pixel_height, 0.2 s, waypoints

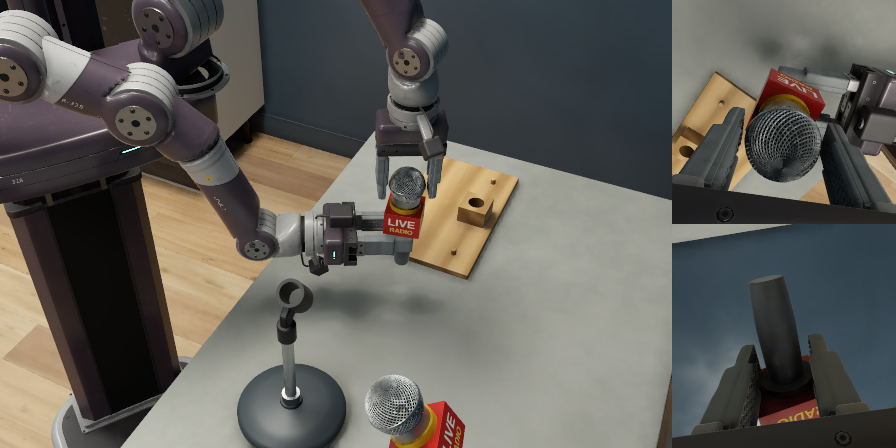R 102 789 888, 100 1 3, -3 0 100, 40. L 102 699 887, 0 100 1, -100 0 -3, 62. Base. Camera 921, 0 66 75, 100 0 0

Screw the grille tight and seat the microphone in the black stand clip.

R402231133500500500490 L406186222500455499482 B500500500
